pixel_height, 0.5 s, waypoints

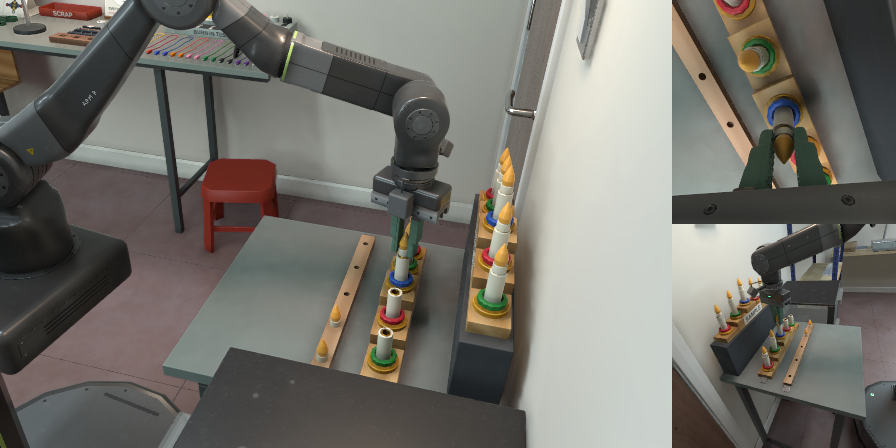R 129 541 776, 0 100 0, 84 0 -54, 17. Base. Camera 680, 2 54 84, 100 -4 0

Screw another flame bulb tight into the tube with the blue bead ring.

R403245137500592500497 B500500500
